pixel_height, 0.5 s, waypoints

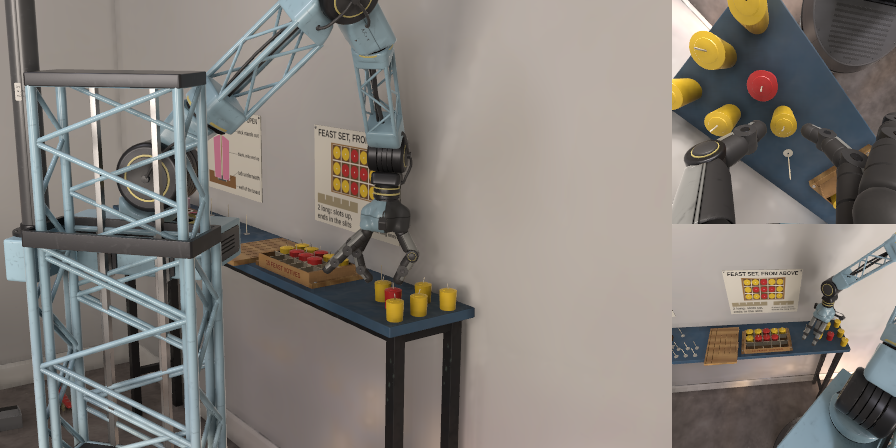R 108 548 1951, -3 100 -1, -98 -3 18, 46, tips 0 -36 176, 30 124 157, 0 34 178, -30 125 157. Camera 609, 0 22 98, 100 0 0

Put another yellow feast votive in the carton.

R382278051500500500474t500507499i500498501m500489499r500497502
